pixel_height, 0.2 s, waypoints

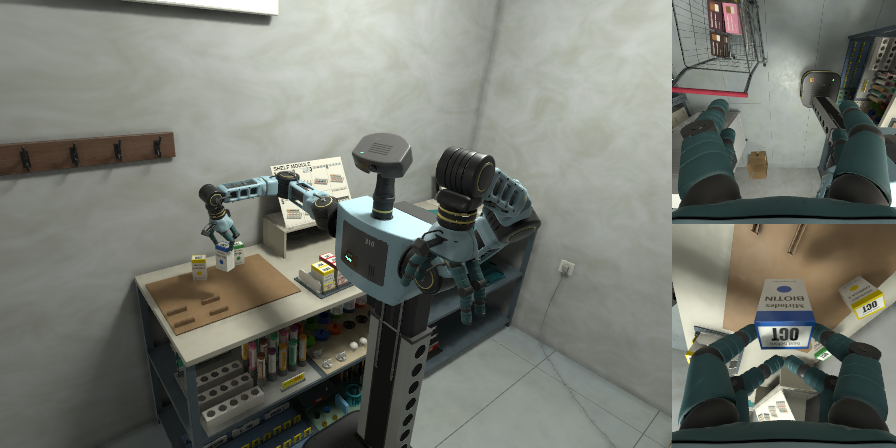R -371 723 1401, 13 95 28, -90 -1 44, 49, tips 19 -32 131, 19 34 131, -19 8 125, -19 -8 125. L 207 388 604, 0 100 0, -62 0 79, 112, tips 19 66 131, 19 -66 131, -19 -66 131, -19 66 131. Base. Camera 969, 3 40 91, 100 -6 0

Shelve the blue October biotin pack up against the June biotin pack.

R227248245499402499486t500518496i500473493m500500500r500500500 L440293580500500500500 B501500500
